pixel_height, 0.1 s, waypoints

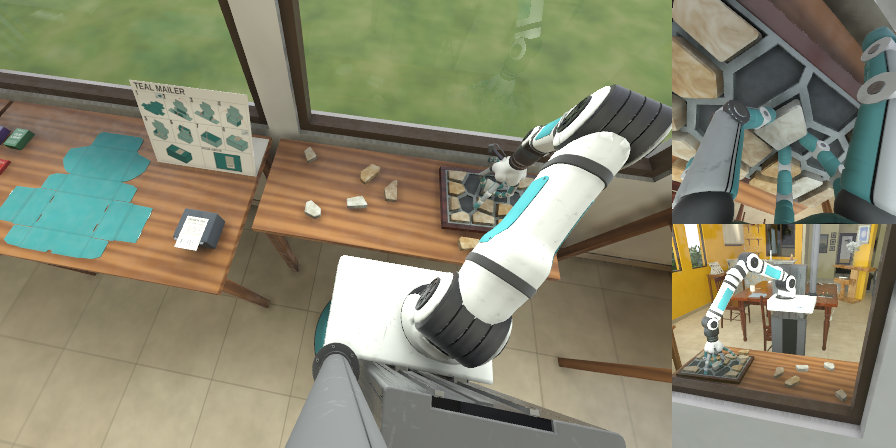R 579 841 504, 0 100 0, 90 0 -43, 41, tips 0 -29 146, 109 -35 132, 16 23 146, -16 23 146, -109 -35 132. Base. Camera 895, 0 92 39, 100 0 0

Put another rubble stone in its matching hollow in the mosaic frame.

R491187052500500500486t500518491i499500501m495487494r505485494l501500501 B500500501
